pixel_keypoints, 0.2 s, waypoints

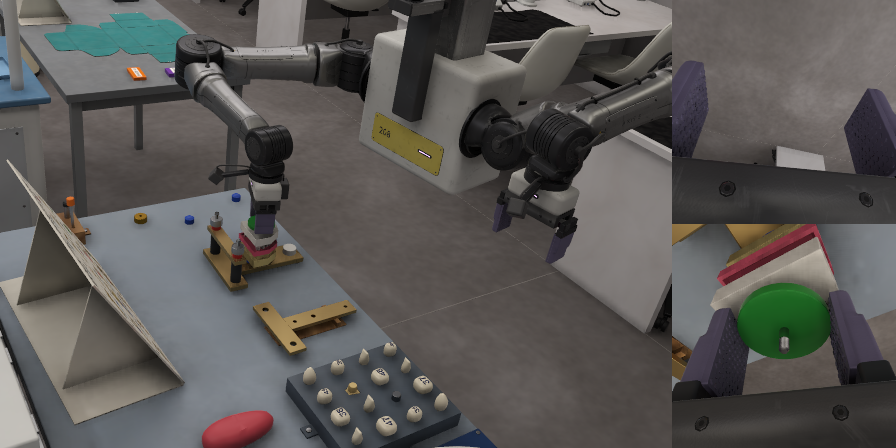R -156 -9 1582, -13 85 51, -23 -53 82, 56. L 308 21 1202, -13 84 52, -67 -46 58, 94. Base. Camera 948, 13 -85 -52

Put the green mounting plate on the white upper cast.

R430422503427509505423485500 L711420500 B500500500
